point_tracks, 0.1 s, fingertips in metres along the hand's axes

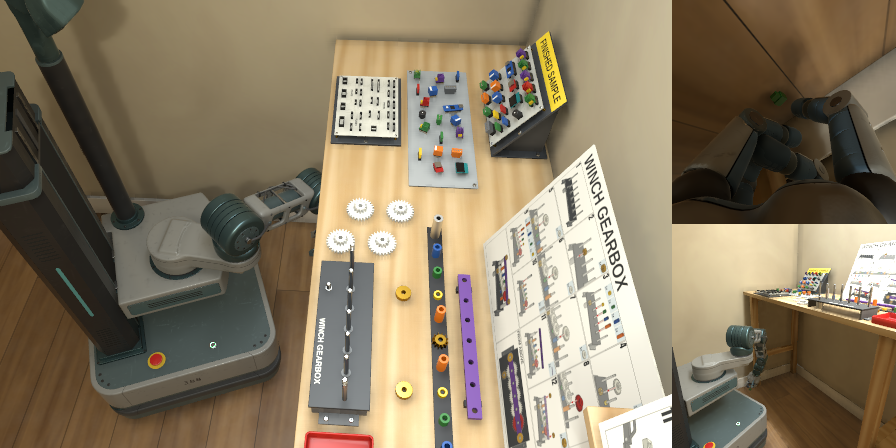R -20 37 2039, -4 11 99, -9 -99 11, 0, tips 0 13 140, 24 0 158, 0 -21 98, -24 0 157. Base. Camera 1725, -1 -59 -81
0: (330.3, 230.0, 1.920)
1: (329.5, 236.2, 2.038)
2: (329.0, 230.6, 2.040)
3 thumb: (0.000, 0.013, 0.140)
4 index: (0.024, 0.000, 0.158)
5 middle: (0.000, -0.021, 0.098)
6 ring: (-0.024, 0.000, 0.157)
base: (0.000, 0.000, 0.000)

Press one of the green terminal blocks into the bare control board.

0: (329.9, 231.7, 1.936)
1: (329.2, 237.7, 2.054)
2: (328.7, 232.1, 2.056)
3 thumb: (0.000, 0.018, 0.137)
5 middle: (0.000, -0.023, 0.097)
